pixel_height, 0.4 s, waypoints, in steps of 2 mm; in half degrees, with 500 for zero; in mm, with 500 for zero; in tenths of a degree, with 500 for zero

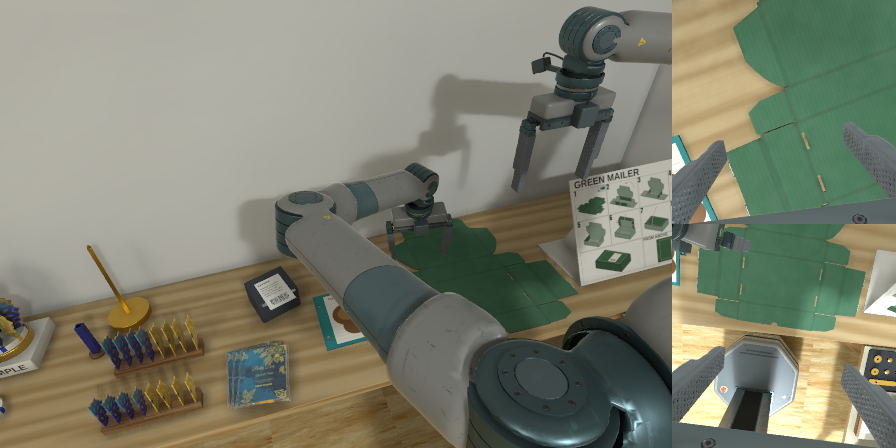R 386 424 663, 0 100 0, 98 0 22, 128. L 167 727 805, 7 98 17, 100 -7 0, 128. Base. Camera 1645, -5 60 80, 100 8 0

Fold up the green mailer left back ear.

R550177610 L418259458480477499500 B500500500
